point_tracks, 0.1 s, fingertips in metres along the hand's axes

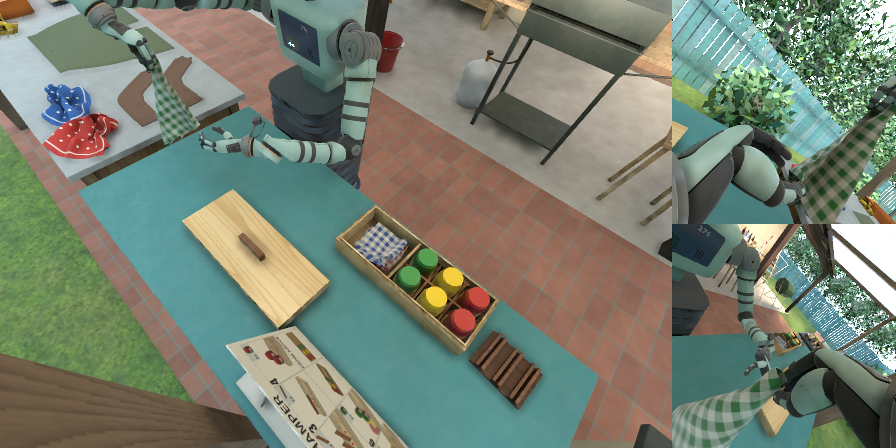R -504 -424 846, 7 60 80, 91 30 -30, 0, tips 11 39 102, 18 47 104, 3 46 104. L -390 -281 966, -74 -58 33, 67 -59 45, 31, tips 13 -18 105, 18 -61 105, 4 -61 105. Base. Camera 1646, 7 -55 -83
0: (120.2, 15.3, 0.750)
1: (144.9, 65.0, 0.849)
2: (150.3, 66.1, 0.843)
3 thumb: (0.011, 0.039, 0.102)
4 index: (0.018, 0.047, 0.104)
5 middle: (0.003, 0.046, 0.104)
10: (232.8, 151.5, 0.927)
11: (215.1, 127.8, 0.978)
12: (201.0, 135.5, 0.955)
13 thumb: (0.013, -0.018, 0.105)
14 index: (0.018, -0.061, 0.105)
15 middle: (0.004, -0.061, 0.105)
base: (0.000, 0.000, 0.000)

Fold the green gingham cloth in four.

0: (120.2, 15.2, 0.750)
1: (144.9, 65.0, 0.849)
2: (150.3, 66.0, 0.843)
3 thumb: (0.014, 0.043, 0.100)
4 index: (0.017, 0.042, 0.102)
10: (233.1, 148.8, 0.923)
11: (215.2, 126.4, 0.977)
12: (200.4, 135.0, 0.952)
13 thumb: (0.013, -0.016, 0.105)
14 index: (0.018, -0.063, 0.105)
15 middle: (0.004, -0.063, 0.105)
